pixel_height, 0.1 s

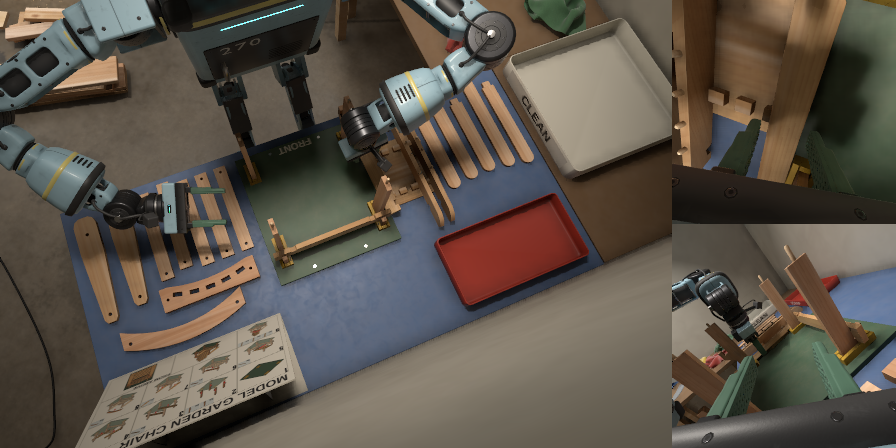R -233 963 322, 99 9 7, 3 39 -92, 60. L 112 1071 511, 16 97 17, -89 22 -39, 49. Base. Camera 1112, 3 96 28, 100 -3 0

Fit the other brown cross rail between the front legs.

R220206150 L366154033500500500500 B500500500
